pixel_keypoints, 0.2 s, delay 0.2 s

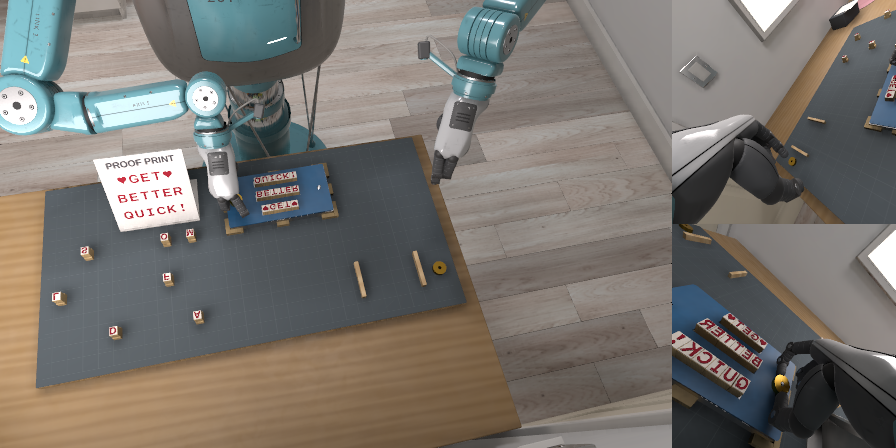R -202 -43 948, -5 43 90, 11 90 -43, 8, tips 15 30 105, 30 62 108, 6 45 63. L 174 -100 824, -5 43 90, 21 -88 43, 22, tips 15 -21 124, 15 -73 125, 6 -43 74. Base. Camera 876, 5 -43 -90

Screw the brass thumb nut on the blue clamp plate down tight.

R389420505400461503397473506t506516493i491484490m500500500 L619348500601399498598426501t500500500i499501500m500500500 B500500500
